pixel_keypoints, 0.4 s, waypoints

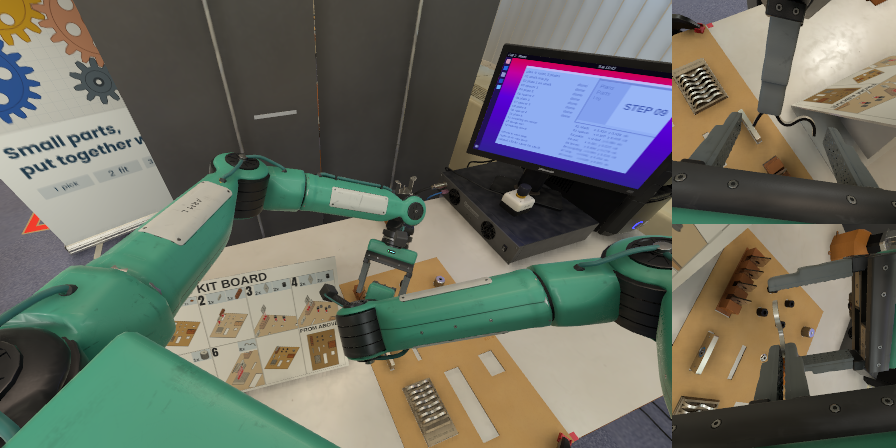R 105 177 651, 31 6 95, 29 -96 -3, 4. L 102 166 685, -29 96 4, -91 -28 30, 83. Base. Camera 1566, 0 -72 -70

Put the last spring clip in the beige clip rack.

R535642461545627468547616469 L559519481523581482565604481 B500500500
